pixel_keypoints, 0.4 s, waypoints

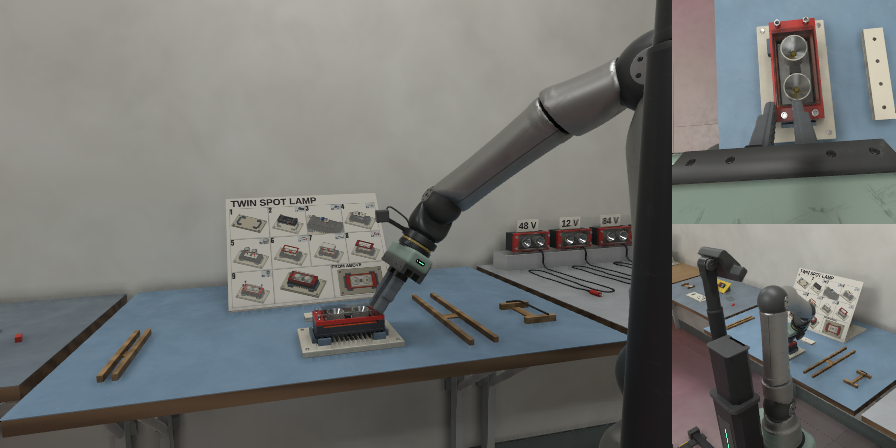R 81 151 727, -54 84 0, -18 -12 98, 19. Base. Camera 318, -3 -99 -13

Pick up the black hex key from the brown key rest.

R575531499544616494538605502 B500500500
